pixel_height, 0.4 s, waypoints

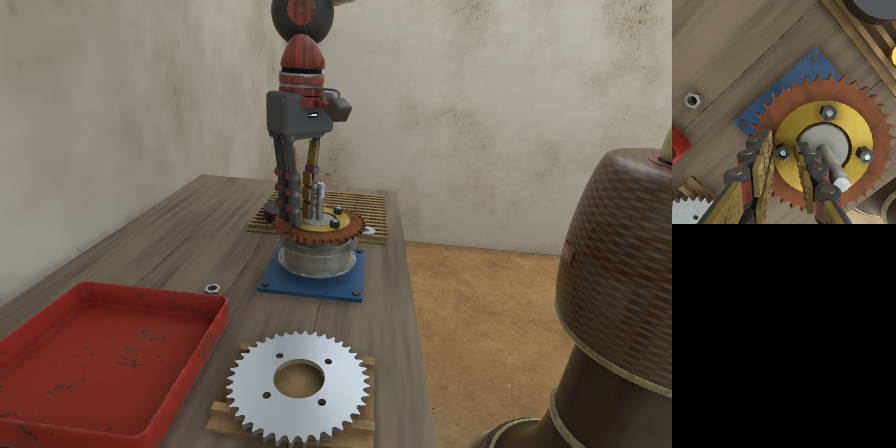R -46 227 571, 0 100 0, 71 0 71, 22. Camera 356, 2 40 92, 100 -6 0

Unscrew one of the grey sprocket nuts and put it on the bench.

R298208129500608500500
